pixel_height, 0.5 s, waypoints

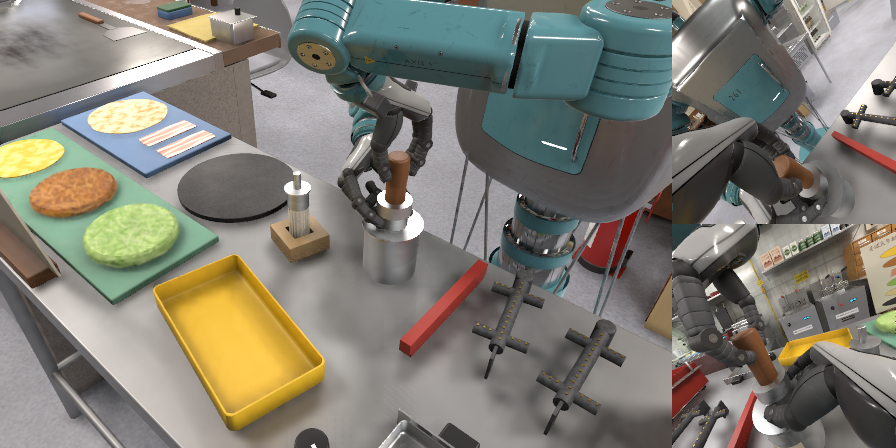R 82 445 594, 51 42 -75, -83 0 -56, 21, tips 15 23 124, 15 72 125, 6 45 62. L 84 365 589, 0 100 0, -80 0 -60, 23, tips 15 -26 124, 24 -64 126, 6 -65 125. Base. Camera 544, 0 62 79, 100 -1 0

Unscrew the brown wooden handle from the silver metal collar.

R390213099500500500485t503523494i503478494m500500500 L397167179499440500485t502485496i498511496m499507498
